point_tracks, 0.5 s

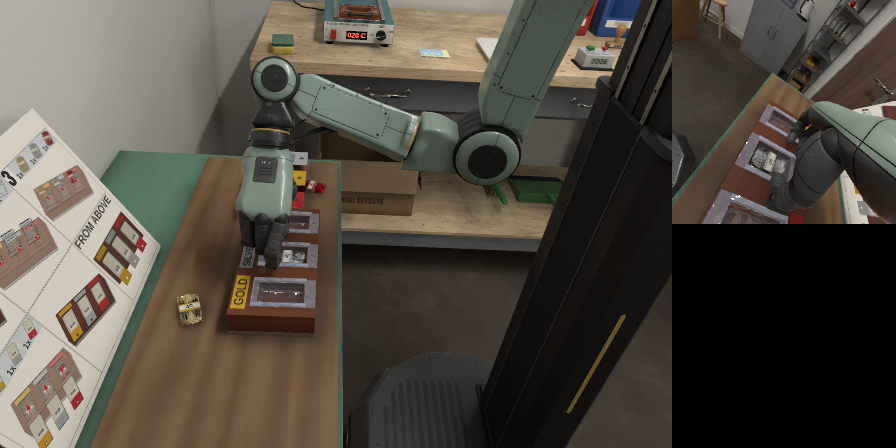R -94 41 834, -3 79 61, -9 61 -79, 35, tips 20 19 134, 21 94 136, 8 53 90, -13 49 80. Base. Camera 613, 5 -79 -61
0: (274.4, 187.1, 0.760)
1: (280.5, 237.6, 0.855)
2: (274.4, 259.4, 0.812)
3: (0.020, 0.019, 0.134)
4: (0.021, 0.094, 0.136)
5: (0.008, 0.053, 0.090)
6: (-0.013, 0.049, 0.080)
base: (0.000, 0.000, 0.000)

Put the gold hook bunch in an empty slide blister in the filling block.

0: (207.7, 188.6, 0.728)
1: (238.7, 247.3, 0.810)
2: (209.4, 264.9, 0.777)
3: (0.020, 0.018, 0.137)
4: (0.020, 0.095, 0.138)
6: (-0.013, 0.049, 0.079)
